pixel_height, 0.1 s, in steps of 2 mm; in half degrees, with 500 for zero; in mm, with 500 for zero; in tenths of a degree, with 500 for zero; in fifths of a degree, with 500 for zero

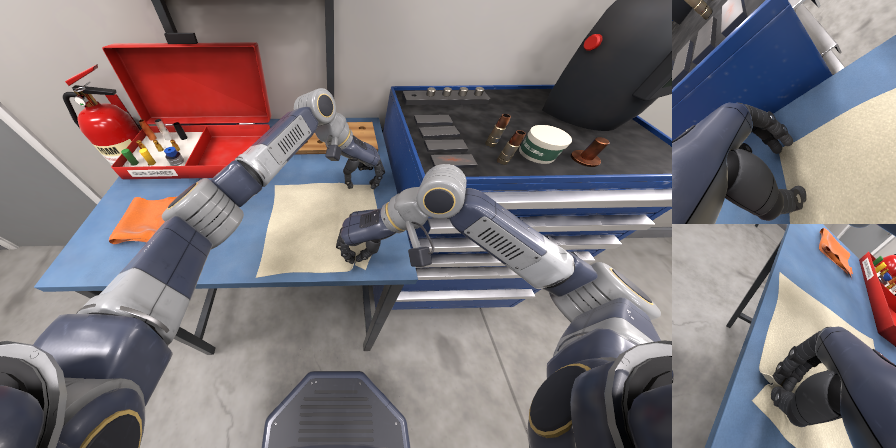R 45 476 278, -2 100 0, -99 -2 15, 0, tips 16 42 122, 22 56 125, 5 56 125, -11 43 56, -22 42 51. L 71 466 503, 0 100 0, -99 0 -11, 46, tips 15 -16 124, 24 -77 126, 6 -77 126, -10 -40 66, -21 -39 60. Base. Head 0 52. Camera 1340, 0 79 61, 100 0 0

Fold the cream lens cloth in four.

R356257431500500500500t503522490i498487495m500488494r500500500l501500500 L361184435500500500499t500499500i500500500m500501500r500500499l499500500 B500500500
